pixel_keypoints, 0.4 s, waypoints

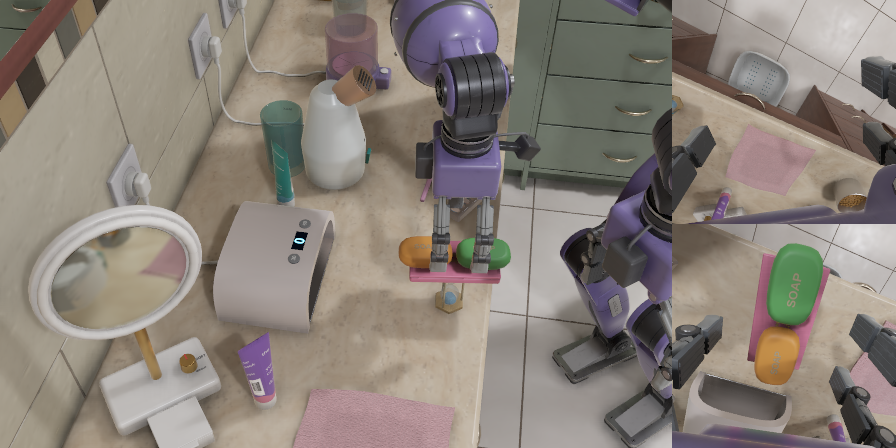R 166 11 1093, 4 69 73, -6 73 -68, 108. L 320 107 857, 4 68 73, 46 63 -62, 128. Camera 972, -4 -68 -73

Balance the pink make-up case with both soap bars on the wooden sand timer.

R630364458620418463624521461
